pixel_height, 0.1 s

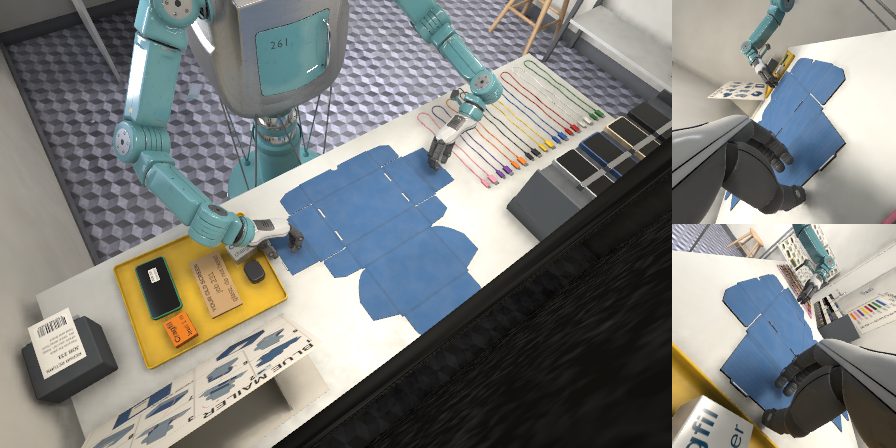R -75 871 422, 23 96 -14, 87 -14 47, 29, tips 15 25 125, 21 69 125, 4 69 126. L 341 869 707, -2 95 -32, 75 23 62, 29, tips 15 -25 125, 21 -69 125, 4 -69 126. Base. Camera 890, 5 87 50, 100 -6 0

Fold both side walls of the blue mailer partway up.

R284248016504498493503t501497501i500500500m500499499 L435163016500500501505t502504501i500500500m500500500 B500500500
